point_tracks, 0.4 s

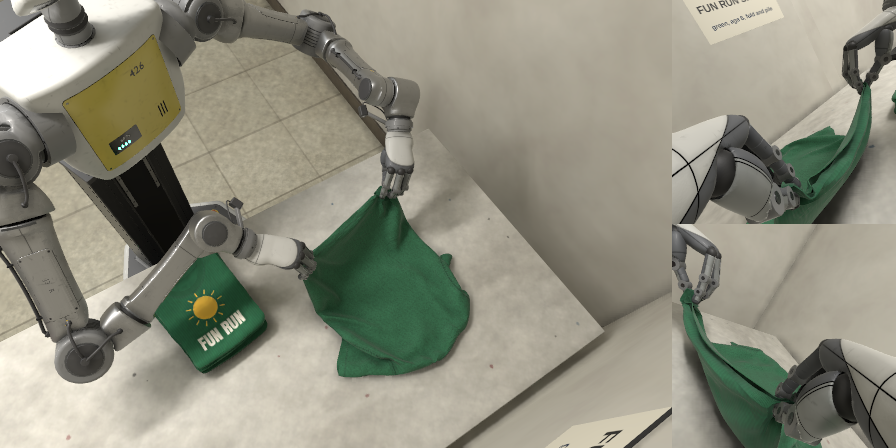R -77 92 1089, 32 44 84, 93 2 -37, 0, tips 20 56 130, 25 65 137, 5 58 134, -11 54 132. L 124 -80 1185, -13 77 63, -13 -64 76, 0, tips 17 -43 135, 26 -57 136, 5 -53 136, -12 -51 132. Base. Camera 1165, 3 -46 -89
0: (278.6, 242.0, 0.988)
1: (296.8, 263.5, 1.092)
2: (304.8, 264.0, 1.085)
3: (0.020, 0.056, 0.130)
4: (0.025, 0.065, 0.137)
5: (0.005, 0.058, 0.134)
6: (-0.011, 0.054, 0.132)
10: (395.6, 148.5, 1.110)
11: (384.5, 188.3, 1.193)
12: (386.2, 193.1, 1.177)
13: (0.017, -0.043, 0.135)
14: (0.026, -0.057, 0.136)
15: (0.005, -0.053, 0.136)
16: (-0.012, -0.051, 0.132)
base: (0.000, 0.000, 0.000)

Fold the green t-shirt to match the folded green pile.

0: (271.1, 238.2, 1.030)
1: (287.3, 259.3, 1.135)
2: (295.1, 259.3, 1.129)
3: (0.022, 0.081, 0.114)
4: (0.021, 0.036, 0.124)
5: (0.005, 0.049, 0.129)
10: (380.8, 149.9, 1.148)
11: (372.7, 186.8, 1.235)
12: (373.8, 191.7, 1.221)
13: (0.023, -0.084, 0.111)
14: (0.019, -0.032, 0.124)
15: (0.005, -0.040, 0.128)
